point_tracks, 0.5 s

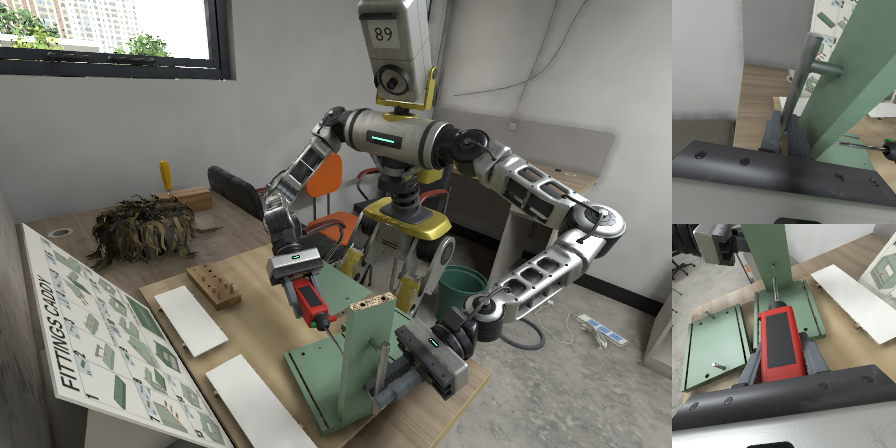R -53 172 681, 37 83 -41, -87 16 -46, 42. L 63 246 487, -85 45 -27, -47 -41 78, 11. Base. Camera 533, 6 -90 -43
0: (290.4, 255.9, 0.730)
1: (322.4, 303.0, 0.695)
2: (294.9, 311.4, 0.667)
10: (440.6, 346.1, 0.519)
11: (372.0, 383.2, 0.499)
12: (384.1, 400.3, 0.475)
base: (0.000, 0.000, 0.000)

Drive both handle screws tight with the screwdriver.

0: (292.1, 258.1, 0.723)
1: (322.4, 306.5, 0.685)
2: (299.1, 313.8, 0.661)
10: (440.2, 344.9, 0.519)
11: (373.7, 384.8, 0.494)
12: (381.5, 395.8, 0.479)
